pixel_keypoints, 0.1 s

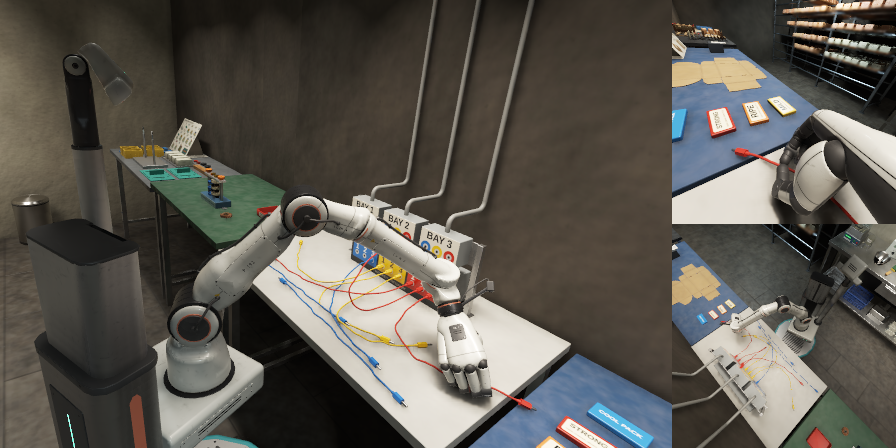R 368 407 949, 38 89 25, -17 33 -93, 0, tips 25 54 155, 27 75 158, 9 62 105, -14 57 94, -30 55 85. Base. Camera 686, 9 -93 -35

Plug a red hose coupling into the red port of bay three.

R635675493648730493650739493t499505498i500495497m500500499r500500499l500500499 B500500500
